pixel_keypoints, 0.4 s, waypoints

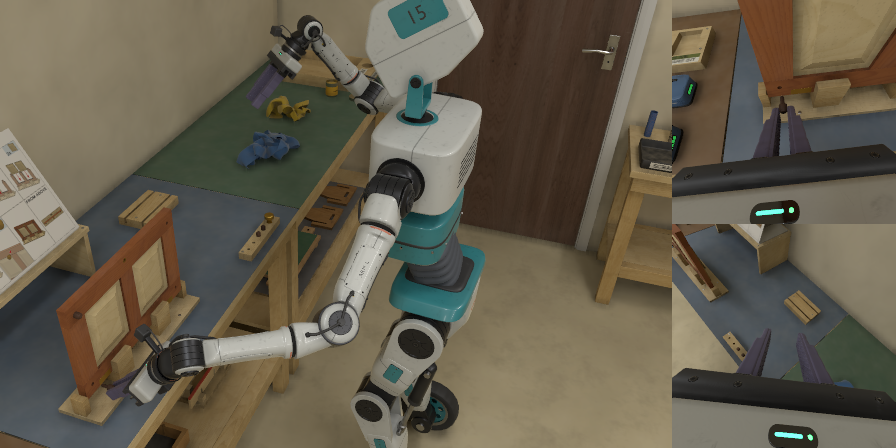R -237 -360 1971, -64 74 20, -38 -53 76, 44. L -469 355 1457, -72 39 58, 32 -56 77, 13. Base. Camera 1194, 2 -83 -56

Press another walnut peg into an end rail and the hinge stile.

R443265500 L309723503280740498275750504 B500500500
